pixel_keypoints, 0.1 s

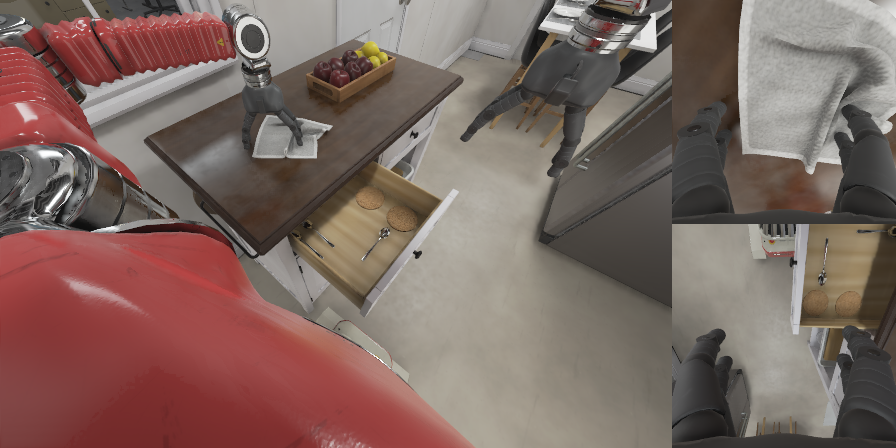R 312 -139 397, 0 54 84, -79 -52 33, 126, tips 18 -74 147, 18 74 147, -18 74 147, -18 -74 147. L -174 -238 626, -1 54 84, 99 -9 7, 126, tips 19 73 147, 18 -73 147, -18 -73 147, -18 72 147. Camera 1321, 0 -54 -84

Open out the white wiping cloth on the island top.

L424299482462364485409368484t500499501i500500500m500499500r500500501
